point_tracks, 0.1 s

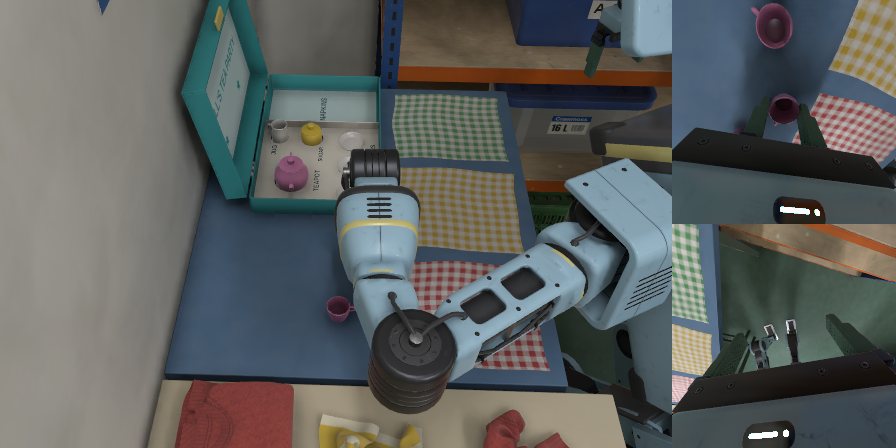R 547 -317 1326, 0 66 75, 90 -32 28, 110. L 59 52 1152, 1 61 79, 100 -4 2, 38. Base. Camera 948, 0 -66 -75
0: (633.9, 6.3, 1.236)
1: (587.2, 69.9, 1.308)
2: (639.3, 53.2, 1.345)
10: (371.6, 209.2, 1.057)
11: (386.4, 252.6, 1.152)
12: (352.3, 254.1, 1.151)
base: (0.000, 0.000, 0.000)

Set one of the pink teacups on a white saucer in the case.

0: (633.8, 6.3, 1.236)
1: (587.1, 69.9, 1.308)
2: (639.2, 53.2, 1.345)
10: (370.9, 189.0, 1.049)
11: (385.1, 234.5, 1.144)
12: (352.4, 236.1, 1.143)
